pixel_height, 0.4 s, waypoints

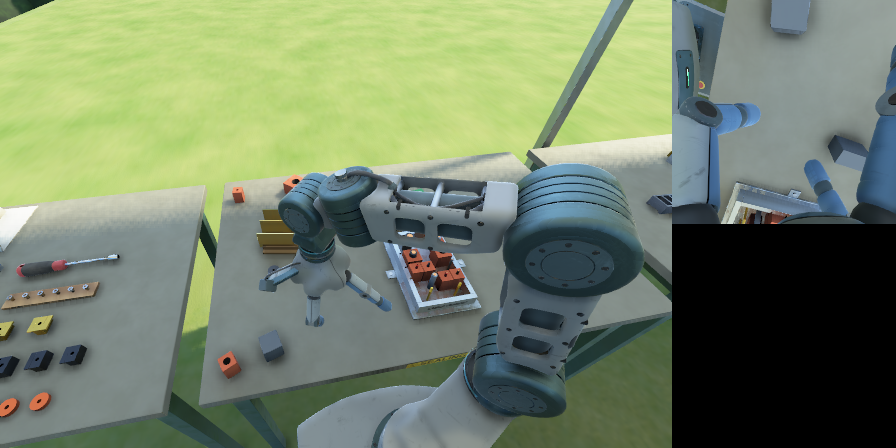R -23 546 323, 5 100 2, 22 -3 97, 73, tips 0 -46 158, 124 0 138, 0 46 157, -124 0 138. Base. Camera 653, 0 71 70, 100 0 0

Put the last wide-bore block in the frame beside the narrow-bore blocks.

R267324106499444497501t500500500i500500500m500500500r500500500 B500500500
